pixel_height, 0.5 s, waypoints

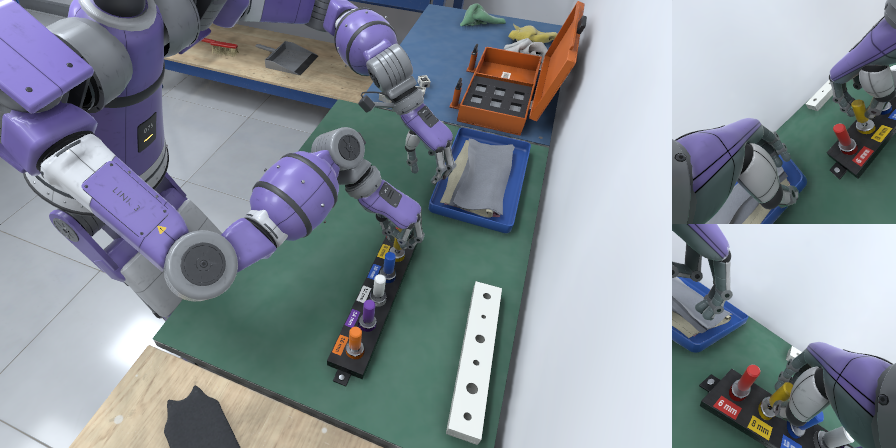R 118 662 583, 7 100 -1, 92 -7 -39, 11, tips 15 34 123, 24 61 125, 6 60 125, -10 43 56. L 186 629 737, 6 100 -4, -78 7 62, 35, tips 15 -22 124, 24 -72 125, 6 -72 125, -10 -40 66. Base. Camera 731, 0 73 68, 100 0 0

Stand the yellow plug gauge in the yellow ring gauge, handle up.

R397239064500500500489t502512497i498492498m500495498r500499501 L425171103500500500499t500500500i500501500m500501500r500500500 B500500500
